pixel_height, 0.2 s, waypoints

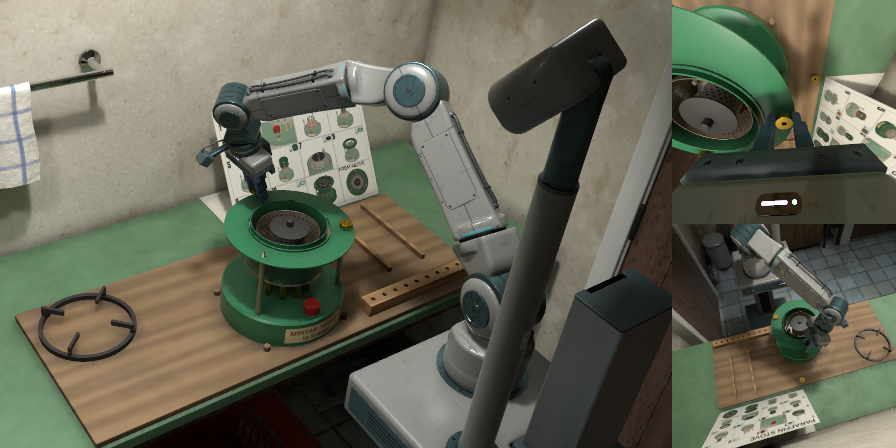R -42 1009 1507, 25 95 20, -62 0 79, 23. Base. Camera 1253, 7 58 81, 99 -12 0

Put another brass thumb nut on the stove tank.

R258190243496558511496 B500500500
